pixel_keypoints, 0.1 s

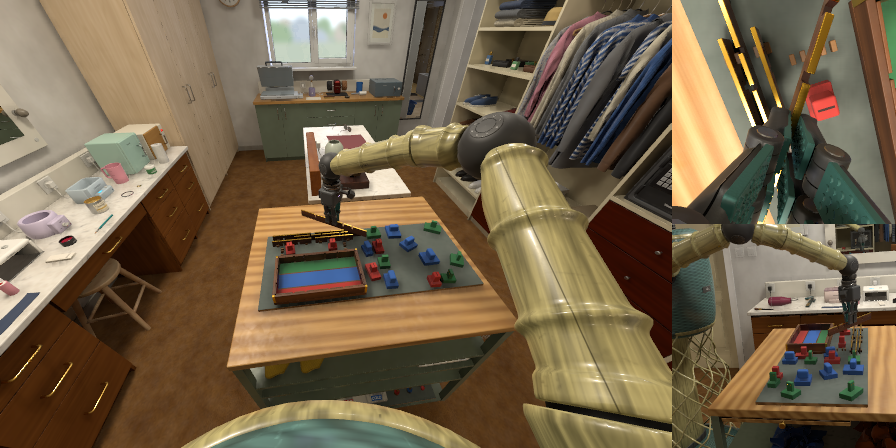R -15 -20 941, 0 77 64, -46 57 -68, 4. Base. Camera 719, 0 -77 -64

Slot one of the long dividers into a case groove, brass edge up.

R494455482495493478493495489 B500500500
